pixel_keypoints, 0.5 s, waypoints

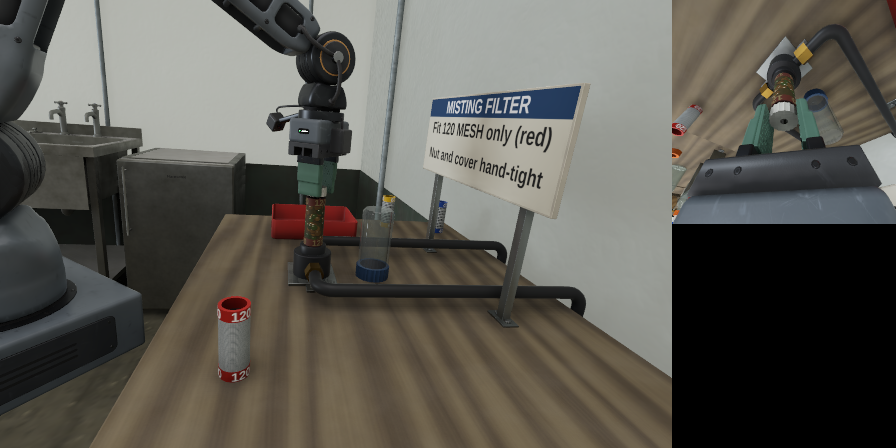R -31 -61 595, -8 96 28, 46 -21 86, 31. Base. Camera 264, 8 -96 -28

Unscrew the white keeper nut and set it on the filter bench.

R485325499482444504479437494 B500500500
